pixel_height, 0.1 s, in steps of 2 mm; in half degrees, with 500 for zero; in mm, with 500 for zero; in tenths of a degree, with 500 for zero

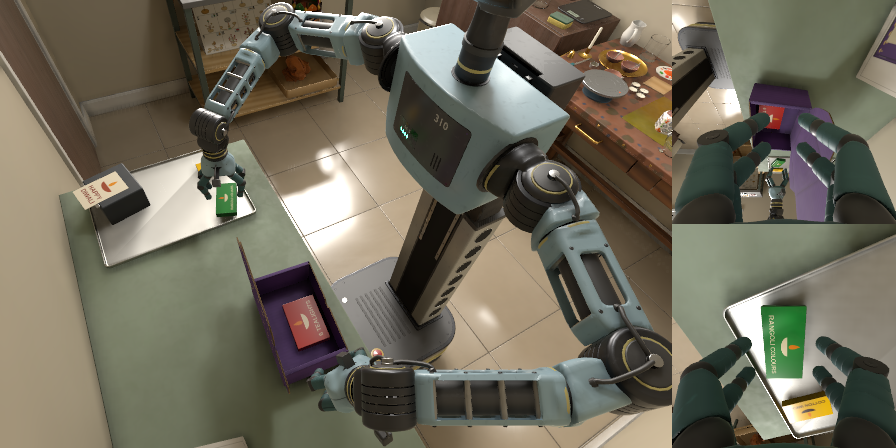R -247 864 734, 0 100 0, -99 0 -15, 66, tips 19 -41 131, 19 41 132, -19 41 131, -19 -41 131. L 50 721 202, -23 91 36, -85 0 -53, 28, tips 19 22 131, 19 -22 131, -19 -22 131, -19 22 131. Base. Camera 1723, 5 81 59, 100 -7 0

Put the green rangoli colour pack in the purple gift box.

R225197411500500501501t500500500i500500500m500500500r500499500 L335375501500500500501t500500500i500500500m500500500r500500500 B500500500
